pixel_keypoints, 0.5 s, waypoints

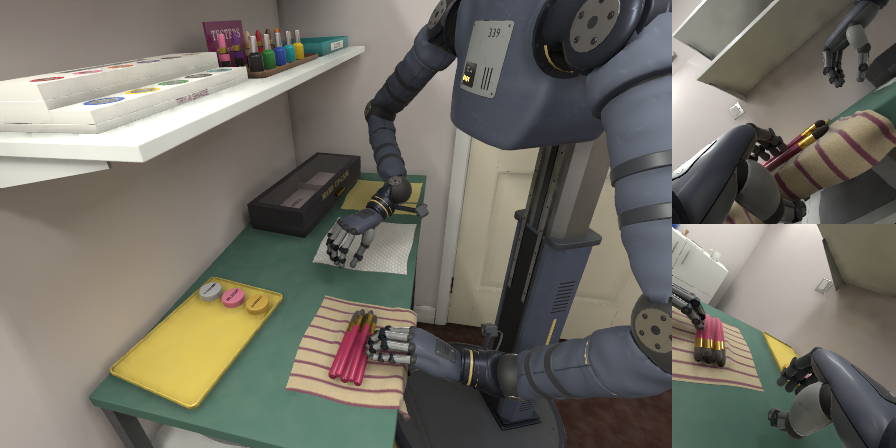R 27 89 842, -33 93 16, -69 -12 -71, 29, tips 15 24 125, 21 69 125, 4 69 125, -13 69 122, -27 71 109. L 97 254 689, -75 42 51, 60 76 25, 70, tips 15 -4 124, 21 -89 126, 4 -90 125, -13 -90 121, -28 -91 109. Base. Camera 1021, -6 -86 -50

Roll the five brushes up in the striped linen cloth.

R528484500518556503502554497t500500500i500500500m500501500r500500500l500500500 L604666496562715499534666495t500500500i500500500m500499500r500500500l500501500 B500500500
